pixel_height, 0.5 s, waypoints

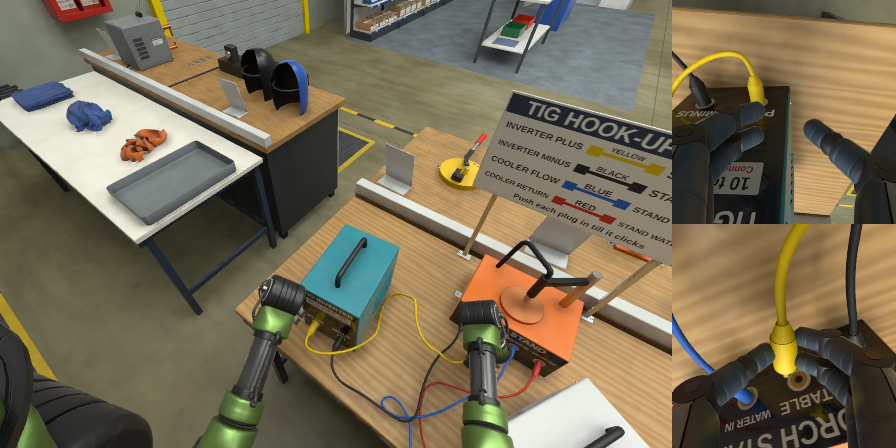R 412 895 329, 16 95 28, -59 -14 80, 14, tips 0 -15 144, 12 16 146, -12 15 146. L -130 804 402, 17 98 15, -78 4 63, 32, tips 0 25 145, 12 -24 147, -12 -24 147. Base. Camera 978, 0 74 67, 100 0 0

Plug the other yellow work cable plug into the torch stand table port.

R481350069482465496486t500532481i500472486m500473486 L289310173t500501500i500500500m500500500 B500500500
